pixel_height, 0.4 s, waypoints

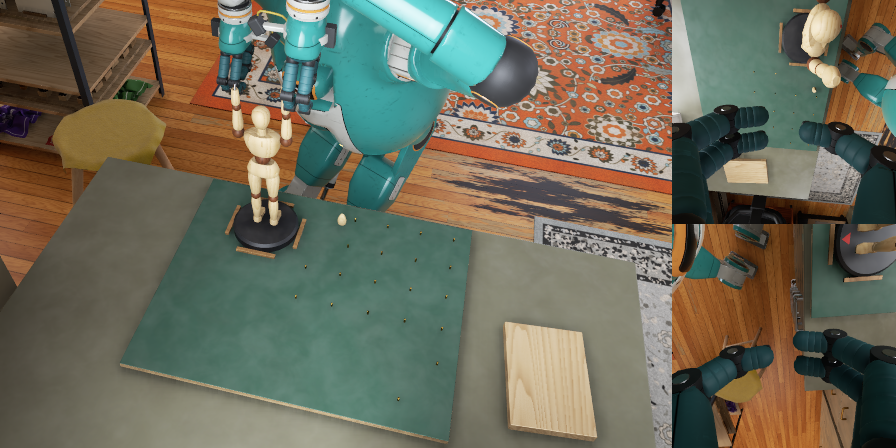R -150 763 1031, -1 100 0, -24 -1 -97, 15, tips 0 -17 129, 12 15 130, -12 15 130. L -19 611 791, -2 100 -4, 20 5 98, 24, tips 0 21 129, 12 -20 131, -12 -20 131. Base. Camera 990, 4 75 66, 100 -5 0

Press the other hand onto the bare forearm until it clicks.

R293131164500502499502t500500501i500501501m500501501 L346183302503500499499t500500500i500500500m500500500
